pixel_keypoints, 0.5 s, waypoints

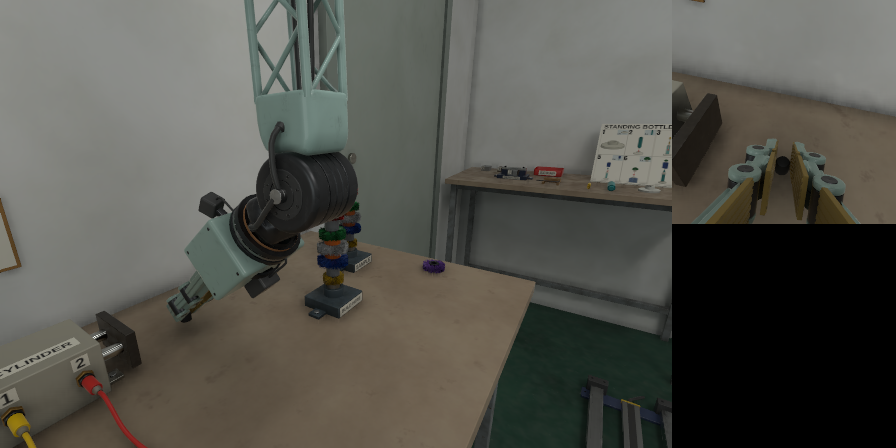R -247 132 588, -64 51 58, 52 -27 81, 16. Camera 351, -2 -95 -30

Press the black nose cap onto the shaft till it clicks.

R463422474422487506431483482
